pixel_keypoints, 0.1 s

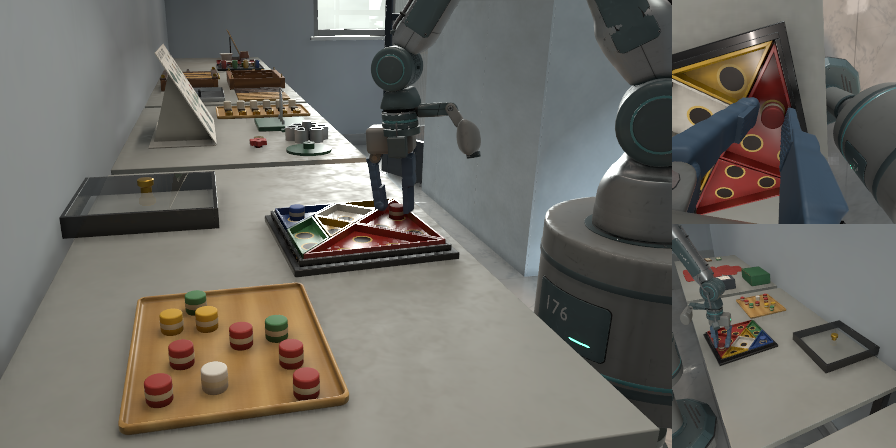R 126 -34 1158, 8 95 31, 96 1 -29, 32. Base. Camera 394, 0 -94 -33

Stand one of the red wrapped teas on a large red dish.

R564370498553467498581467498 B500500500
